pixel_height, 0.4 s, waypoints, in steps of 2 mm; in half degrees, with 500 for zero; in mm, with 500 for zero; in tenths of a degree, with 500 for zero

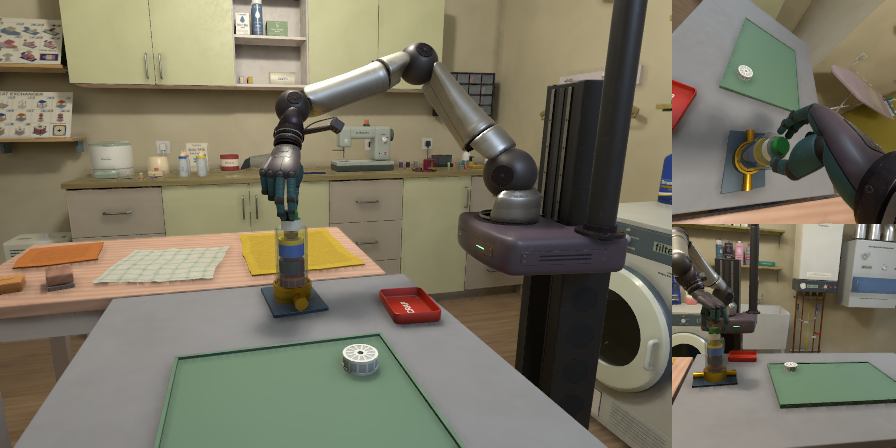R -93 171 867, 1 100 1, -13 1 -99, 38, tips 15 20 124, 24 73 125, 6 74 125, -10 41 63, -22 40 57. Base. Camera 1187, 0 22 97, 100 0 0

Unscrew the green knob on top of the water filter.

R290210508499605501501t500500500i500501501m500500499r500500502l500500502 B500500500
